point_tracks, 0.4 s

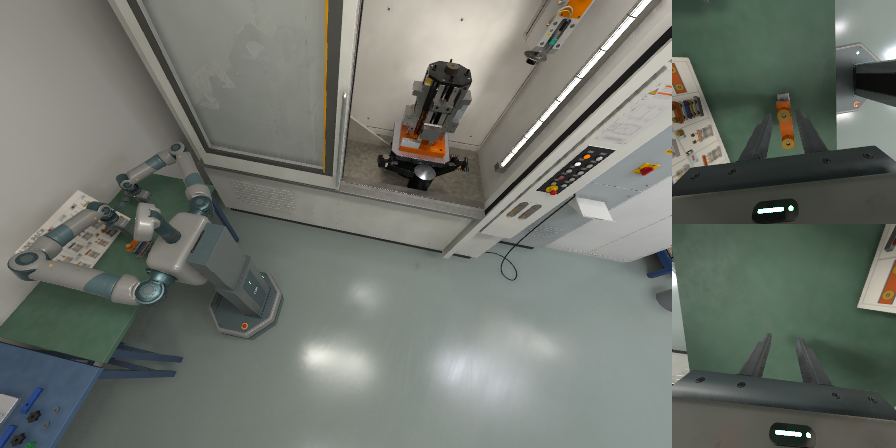R -1231 -110 1616, -5 53 85, -98 -19 6, 46. L -1194 62 1423, -5 52 85, 98 21 -7, 43. Base. Camera 1460, 5 -52 -85
0: (139.5, 195.3, 1.514)
1: (155.6, 207.4, 1.614)
2: (146.4, 205.5, 1.618)
10: (117.7, 222.9, 1.321)
11: (137.2, 234.7, 1.420)
12: (127.3, 232.4, 1.425)
base: (0.000, 0.000, 0.000)

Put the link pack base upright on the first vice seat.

0: (139.6, 195.3, 1.514)
1: (155.6, 207.4, 1.614)
2: (146.4, 205.5, 1.618)
10: (116.3, 222.0, 1.312)
11: (136.7, 229.7, 1.427)
12: (125.4, 236.1, 1.402)
